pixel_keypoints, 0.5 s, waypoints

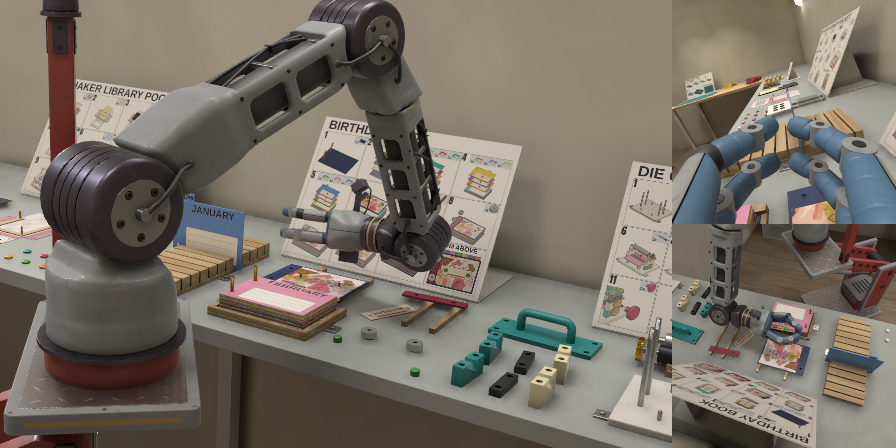R -76 -2 1609, -87 -12 48, 48 5 88, 7, tips 19 -12 147, 18 11 146, -18 12 146, -18 -11 147. Base. Camera 557, 6 -96 -27

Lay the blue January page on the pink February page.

R485515530423504527433498529i500500500m500500500r500501499 B500500500
